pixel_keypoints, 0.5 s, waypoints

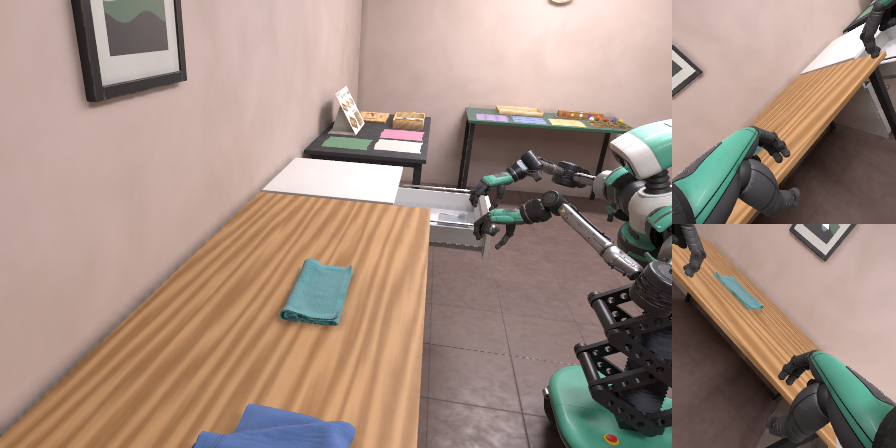R 522 -66 1758, -32 88 35, -94 -26 -22, 51, tips 15 14 125, 24 79 125, 6 80 125, -10 40 66, -21 39 59. L 455 48 1472, -29 82 50, 80 49 -34, 44, tips 15 -17 125, 24 -76 125, 6 -76 125, -10 -40 66, -21 -39 59. Base. Camera 1540, 3 -92 -39

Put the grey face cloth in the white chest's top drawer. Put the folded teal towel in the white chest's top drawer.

R661422496656473496636464493t500500500i500500500m500500500l501499499 L669472500662531499640513501t500500500i500500500m500500500r500500500l499500500 B500500500
